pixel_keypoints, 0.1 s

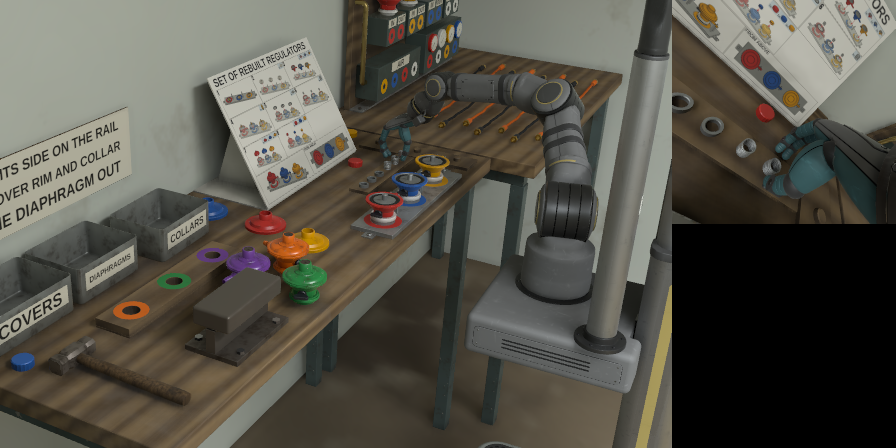R 140 -165 2293, -4 90 43, -80 -28 53, 32, tips 12 17 105, 20 62 105, 6 62 106. Base. Camera 850, 4 -90 -42

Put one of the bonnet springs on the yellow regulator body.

R561326501t500500500i500500500m500501500
